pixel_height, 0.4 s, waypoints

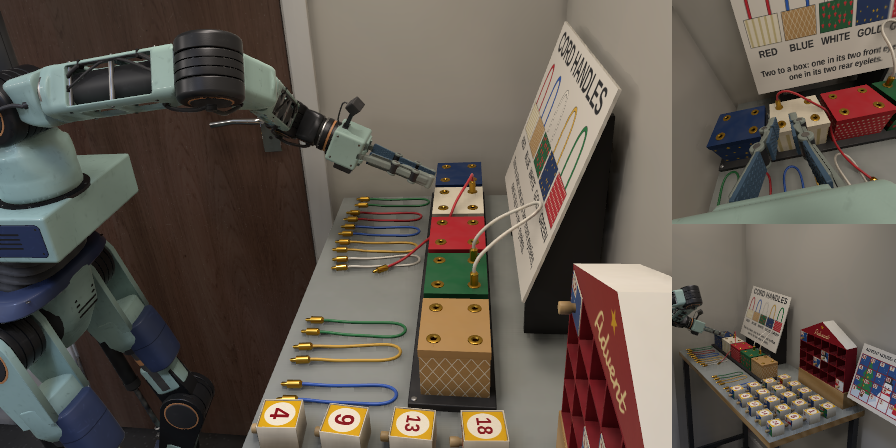R 116 459 1067, 88 44 -20, -19 -8 -98, 21. Base. Camera 584, -5 45 89, 99 11 0

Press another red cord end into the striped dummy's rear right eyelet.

R399189120489488551500 B500500500
